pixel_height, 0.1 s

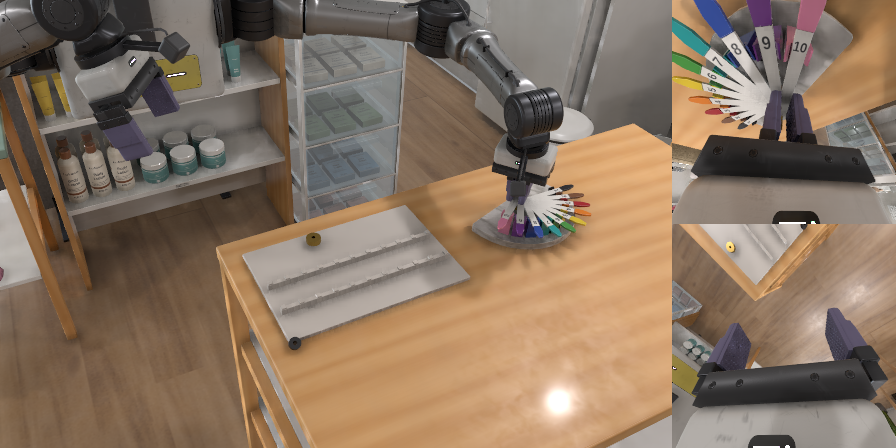R -242 432 725, 34 94 -2, -14 3 -99, 94. L 329 699 940, 6 99 9, -87 1 49, 11. Base. Camera 768, 0 64 77, 100 0 0

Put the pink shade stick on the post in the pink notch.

R149125335 L518191067501500500515 B500500500
